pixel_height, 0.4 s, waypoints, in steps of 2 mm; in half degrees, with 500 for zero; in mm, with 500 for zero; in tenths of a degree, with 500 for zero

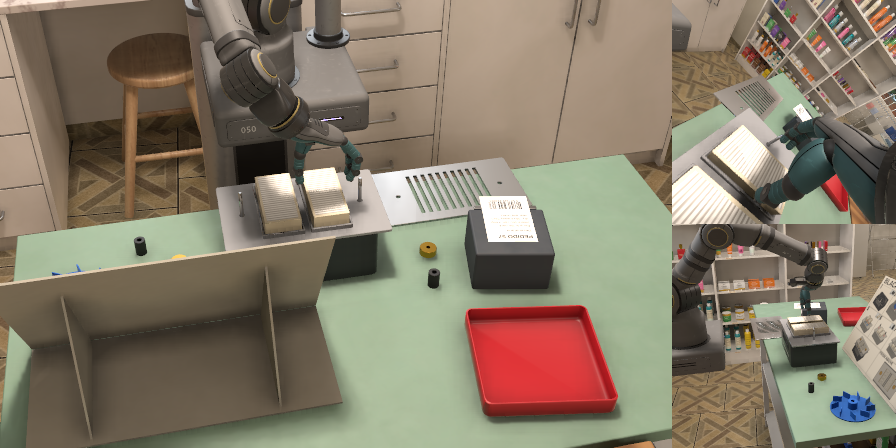R -21 814 1106, 0 100 -1, 98 0 19, 63, tips 13 1 105, 20 77 105, 5 77 105. Base. Camera 1748, 0 64 77, 100 0 0

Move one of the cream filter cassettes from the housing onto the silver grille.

R323194447500499500501t500500500i500500500m500500500 B500500500
